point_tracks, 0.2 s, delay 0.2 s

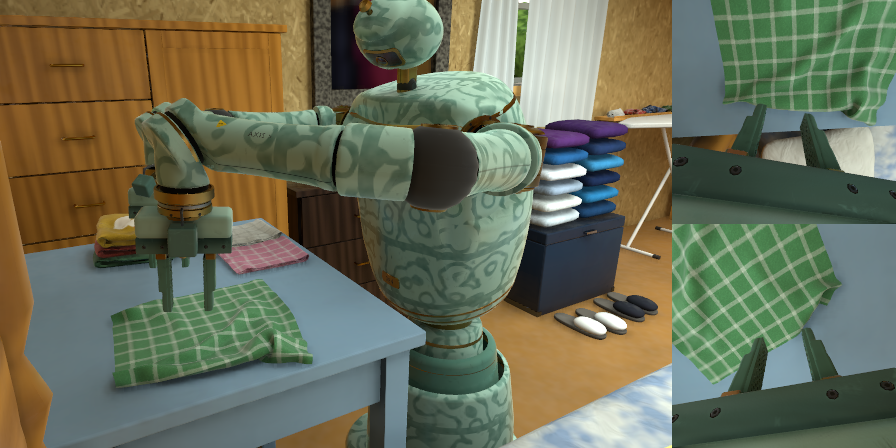R -276 59 826, -2 98 18, -98 1 -18, 40. L -191 99 645, -6 95 31, 98 0 18, 40. Base. Camera 1204, -1 -95 -30
0: (165.8, 186.4, 0.804)
1: (187.3, 258.1, 0.831)
2: (149.7, 258.9, 0.821)
10: (184.3, 210.5, 0.607)
11: (211.3, 298.6, 0.650)
12: (163.6, 299.7, 0.639)
base: (0.000, 0.000, 0.000)

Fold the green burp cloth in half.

0: (174.2, 186.6, 0.811)
1: (199.9, 254.7, 0.849)
2: (163.3, 260.2, 0.825)
10: (195.9, 208.3, 0.615)
11: (224.5, 290.7, 0.669)
12: (177.4, 298.3, 0.645)
